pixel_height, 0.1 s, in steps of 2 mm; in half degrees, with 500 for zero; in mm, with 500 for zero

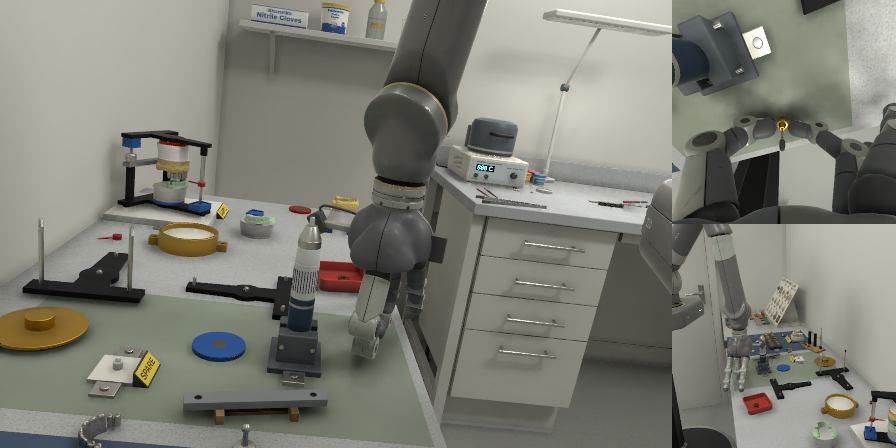R 89 310 615, 0 100 1, 32 -1 95, 14, tips 0 -22 158, 30 124 157, 0 15 160, -30 121 160. Camera 1181, 4 26 96, 99 -13 0

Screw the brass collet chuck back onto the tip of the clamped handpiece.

R372340436500500500492t500504500i500500501m500495500r500504496
